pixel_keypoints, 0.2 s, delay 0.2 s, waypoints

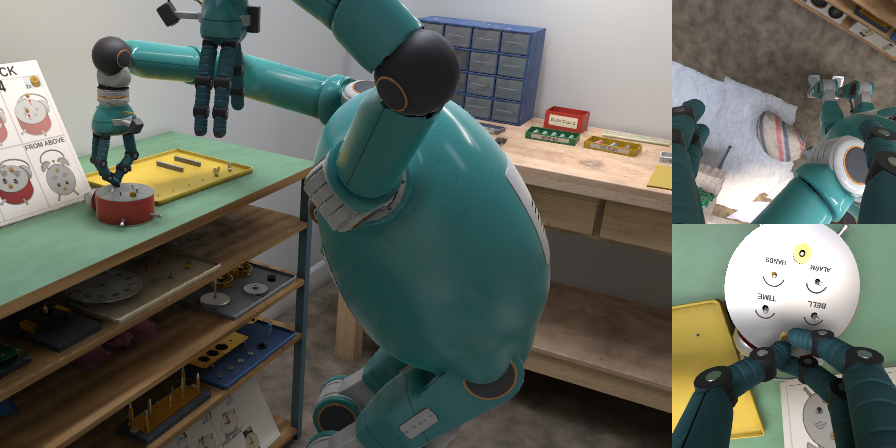R -430 -93 1543, -6 93 35, -62 24 -75, 0, tips 0 -3 142, 12 11 145, -12 0 143. L -142 -144 1005, -6 93 36, 11 -35 93, 126, tips 0 75 145, 12 -74 147, -12 -74 147. Base. Camera 559, 6 -93 -36

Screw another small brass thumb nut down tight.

R280347503289435502276436505t500527480i500475487m500484489 L388187500400313500373350500 B500500500
